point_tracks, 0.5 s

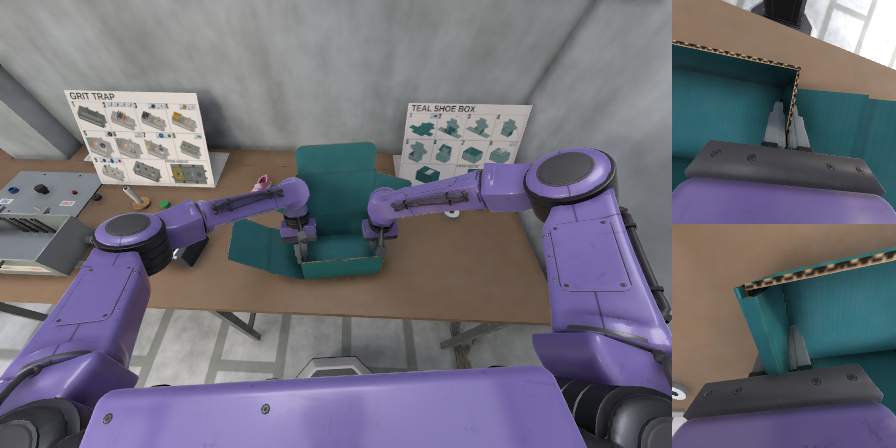R 128 68 787, 4 55 84, -100 10 -1, 16. L -100 102 745, 5 86 51, -99 9 -6, 6. Base. Head -3 56. Camera 1538, 0 -56 -83
0: (379.4, 223.9, 0.687)
1: (381.0, 243.9, 0.787)
2: (369.8, 245.0, 0.787)
10: (296.8, 222.6, 0.684)
11: (297.3, 257.3, 0.744)
12: (306.1, 256.4, 0.746)
base: (0.000, 0.000, 0.000)
head: (-0.049, 0.981)

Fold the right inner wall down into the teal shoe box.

0: (379.7, 224.6, 0.694)
1: (381.5, 244.4, 0.794)
2: (369.8, 245.5, 0.793)
10: (296.1, 223.0, 0.687)
11: (294.2, 258.3, 0.745)
12: (308.0, 257.0, 0.747)
